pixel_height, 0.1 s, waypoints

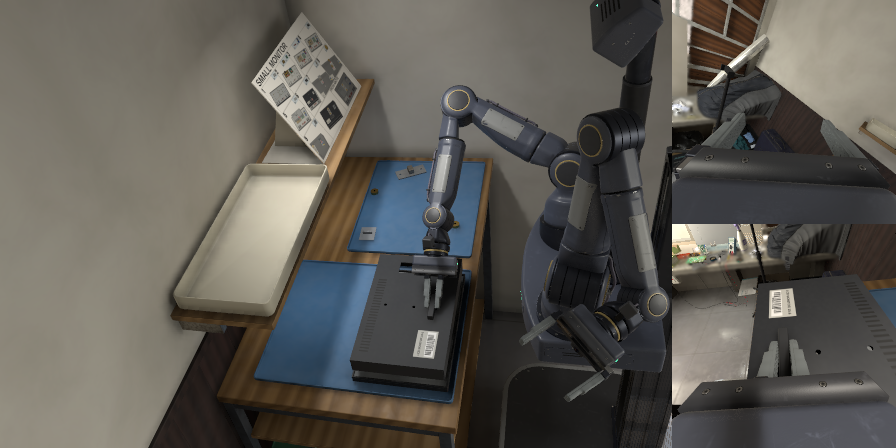R 26 1265 1120, -21 57 -79, -97 0 25, 15. L 207 998 705, -87 7 -48, -47 -35 81, 110. Base. Camera 1370, -11 65 76, 98 17 0

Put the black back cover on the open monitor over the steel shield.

R432305097500502501485 L548365372500501501500 B500500500
